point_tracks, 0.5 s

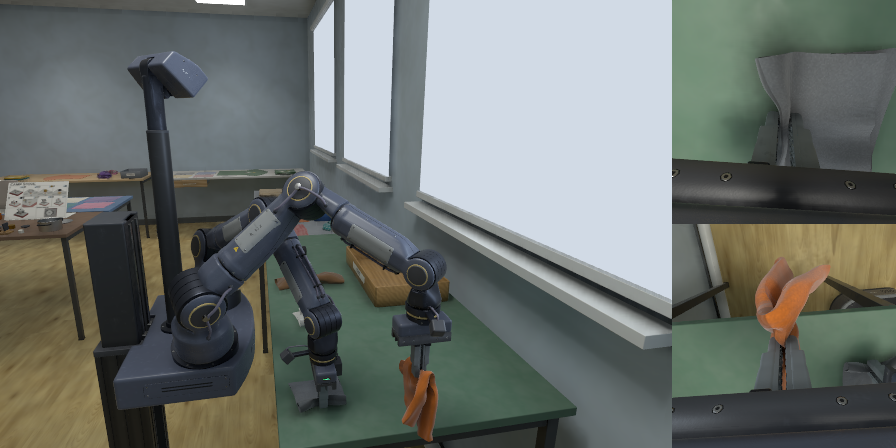R 174 305 851, 0 97 25, -98 5 -19, 4. L -33 436 1007, -1 95 31, -20 -30 93, 10. Base. Camera 688, 0 -97 -25
0: (421.0, 316.4, 0.820)
1: (423.3, 367.9, 0.853)
2: (412.6, 369.2, 0.848)
10: (321.8, 357.8, 0.970)
11: (320.6, 394.7, 1.021)
12: (322.6, 403.3, 0.993)
base: (0.000, 0.000, 0.000)

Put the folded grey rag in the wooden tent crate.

0: (421.1, 316.5, 0.820)
1: (423.1, 368.0, 0.853)
2: (413.0, 369.2, 0.849)
10: (321.5, 356.9, 0.976)
11: (320.3, 393.7, 1.027)
12: (322.1, 401.5, 1.002)
